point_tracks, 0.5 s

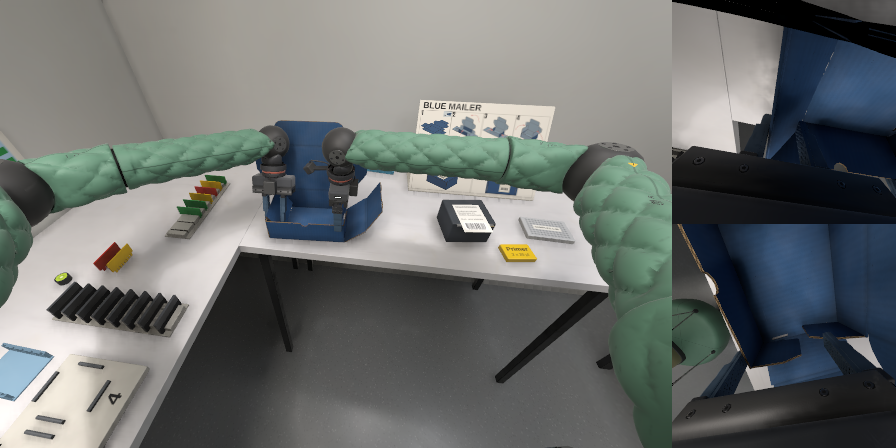R 12 -32 787, 0 69 73, 12 -72 68, 104. L -178 -22 814, -4 93 36, 99 8 -9, 35. Base. Head -7 42. Camera 1392, 0 -73 -68
0: (339.7, 177.7, 0.700)
1: (336.7, 227.8, 0.745)
2: (341.6, 197.2, 0.829)
10: (272.9, 174.7, 0.771)
11: (283.6, 216.2, 0.811)
12: (265.3, 214.8, 0.816)
base: (0.000, 0.000, 0.000)
head: (-0.128, 0.740)

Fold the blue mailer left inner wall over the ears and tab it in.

0: (340.2, 166.0, 0.678)
1: (337.1, 218.0, 0.723)
2: (342.1, 188.9, 0.806)
10: (268.6, 180.6, 0.783)
11: (275.9, 222.3, 0.812)
12: (262.0, 221.1, 0.816)
base: (0.000, 0.000, -0.001)
head: (-0.127, 0.739)
